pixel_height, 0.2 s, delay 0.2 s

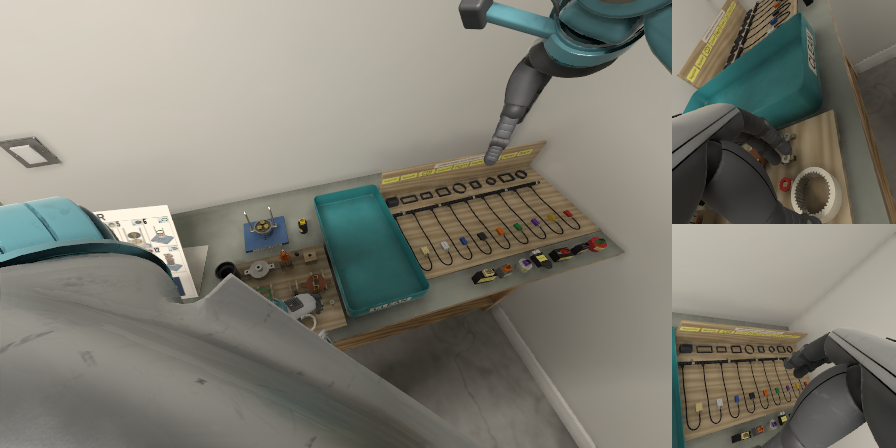R 225 203 310, 0 100 0, 55 0 84, 96, tips 15 -12 123, 21 106 124, 4 106 125. L -84 714 221, 0 100 0, -72 0 -70, 65, tips 15 -7 124, 24 -87 125, 6 -87 125. Base. Camera 780, 0 79 61, 100 0 0

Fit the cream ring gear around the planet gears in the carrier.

R502132577 L305321038500500500501t500501500i500499500m500500500 B500500500
